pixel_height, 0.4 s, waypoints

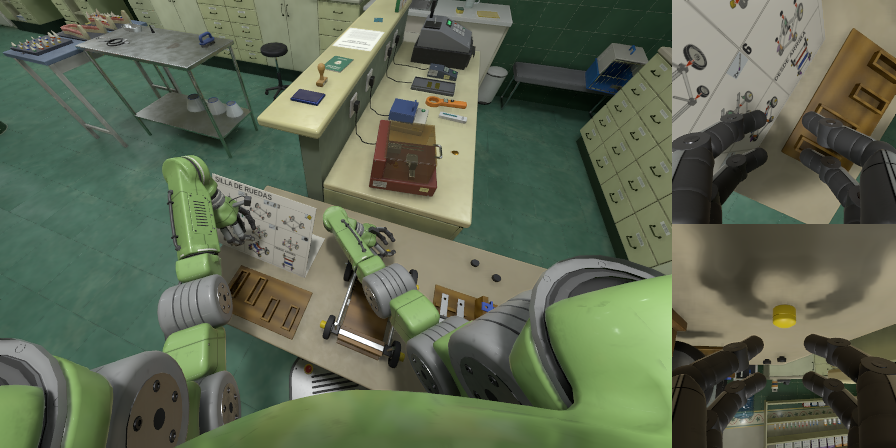R 199 751 398, 80 59 -8, 10 0 99, 33, tips 18 -24 146, 18 25 147, -18 24 146, -18 -24 146. L -286 616 374, 26 96 -7, 14 -11 -98, 29, tips 18 22 146, 18 -23 147, -18 -22 146, -18 23 147. Base. Head -8 56. Camera 799, 0 83 56, 100 0 0

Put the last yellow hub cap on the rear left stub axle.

R389249021501500500501t500500501i500500500m500500500r500500500 L246233183500500500501t500500500i500500500m500500500r500500501 B500500500 E500500
